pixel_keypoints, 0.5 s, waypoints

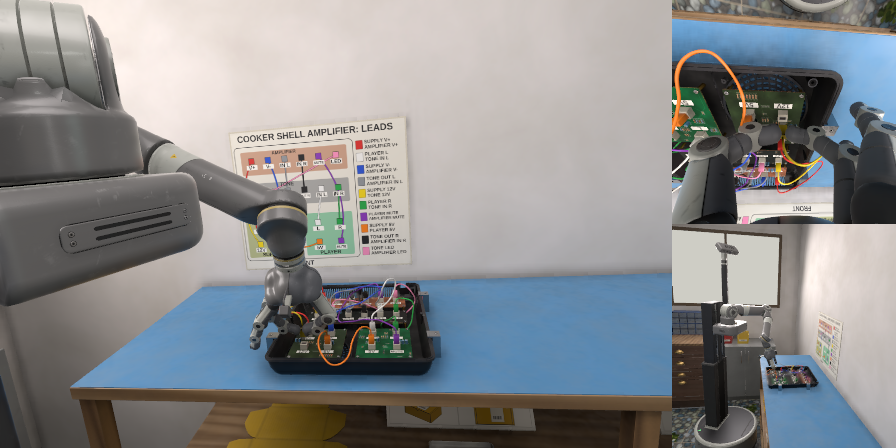R -74 231 791, 8 88 47, -99 2 13, 4, tips 0 -16 158, 30 95 176, 0 12 161, -30 95 176. Base. Camera 437, -8 -98 -19

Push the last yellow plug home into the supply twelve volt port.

R458596502469661502461662501t500505496i500500500m500490494r500499500 B500500500
